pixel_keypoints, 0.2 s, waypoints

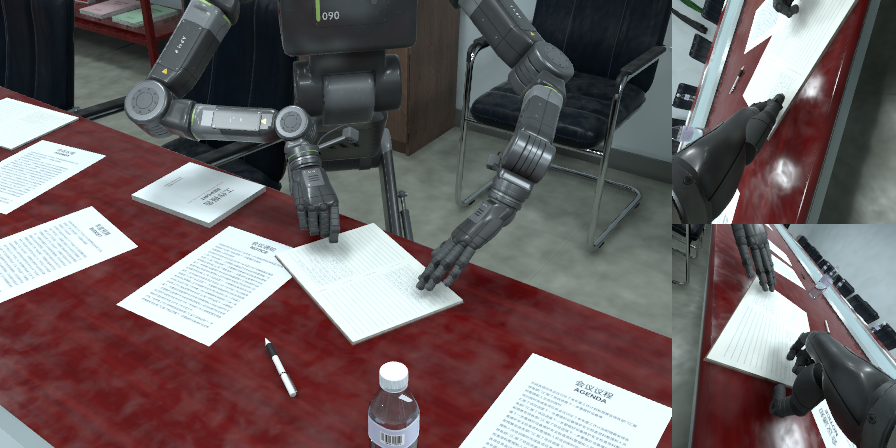R -15 29 1465, 9 93 37, 28 33 -90, 26, tips 16 18 107, 16 75 107, 6 44 74, -10 40 66, -21 39 60. L 245 92 1342, 17 93 32, 96 -23 16, 28, tips 56 -104 74, 26 -142 99, 5 -153 102, -18 -145 98, -39 -120 89. Camera 796, -4 -85 -52

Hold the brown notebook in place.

R485431500488515502494529498t500500500i500500500m500500501r500500500l499500500 L633492507657582507627593507t500500500i500497496m500500500r500500500l500498497
